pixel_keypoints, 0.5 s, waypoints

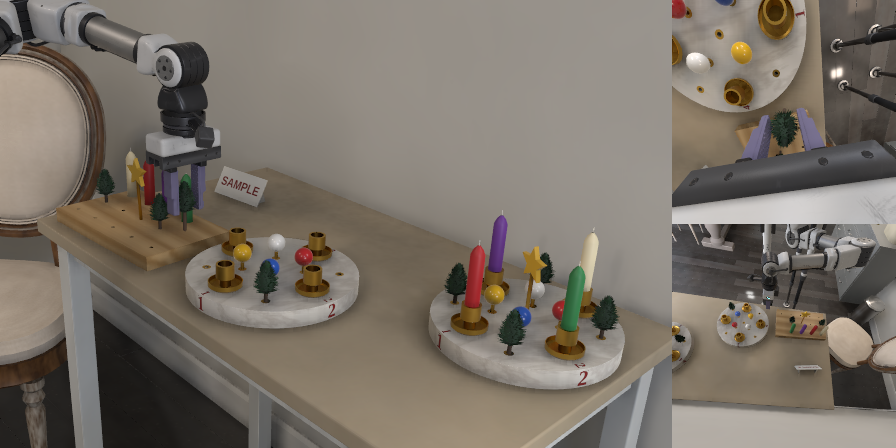R -243 -32 1268, -4 93 37, -70 23 -67, 36. Base. Camera 575, 5 -93 -37

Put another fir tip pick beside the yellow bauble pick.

R371397482378503473367507492
